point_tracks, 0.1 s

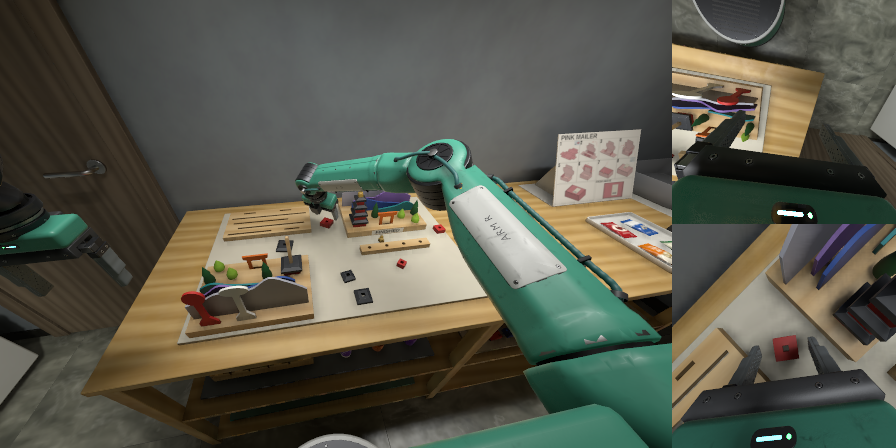R -36 -38 841, 19 45 87, 90 28 -34, 69. L -419 96 373, 0 77 63, -99 10 -12, 110. Base. Head -9 39. Camera 566, 0 -77 -63
0: (317.2, 194.8, 0.736)
1: (315.0, 209.9, 0.856)
2: (336.1, 216.1, 0.826)
10: (16.7, 225.8, 0.296)
11: (36.5, 286.7, 0.365)
12: (125.1, 276.1, 0.381)
base: (0.000, 0.000, 0.000)
head: (-0.161, 0.681)

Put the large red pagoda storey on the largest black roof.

0: (317.2, 196.6, 0.742)
1: (316.8, 212.1, 0.859)
2: (334.2, 217.2, 0.834)
10: (17.0, 225.8, 0.297)
11: (36.6, 286.7, 0.365)
12: (125.2, 276.2, 0.381)
